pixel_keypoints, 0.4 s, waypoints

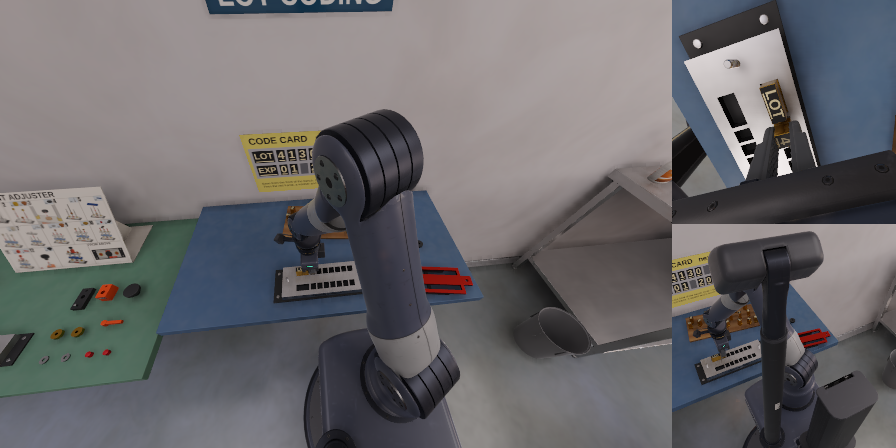R -78 141 732, 0 63 77, -10 -77 63, 15. Base. Head -6 50. Camera 713, 0 -64 -77

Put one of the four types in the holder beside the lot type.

R473536517475570522475562508 B500500500
